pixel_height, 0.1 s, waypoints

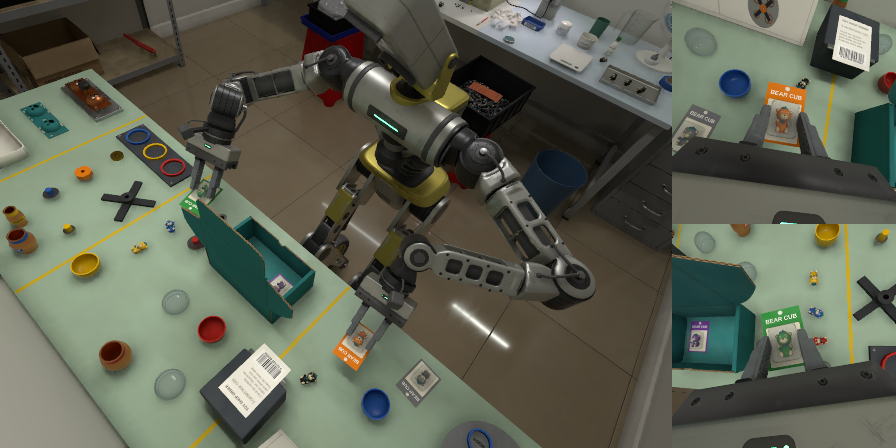R -227 694 586, -27 82 -51, -87 2 49, 37. L 146 735 264, -40 74 -54, -80 0 59, 37. Base. Camera 833, 10 80 59, 99 -13 0

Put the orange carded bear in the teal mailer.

R240227120511521493497 L361334108499500499497 B500500500
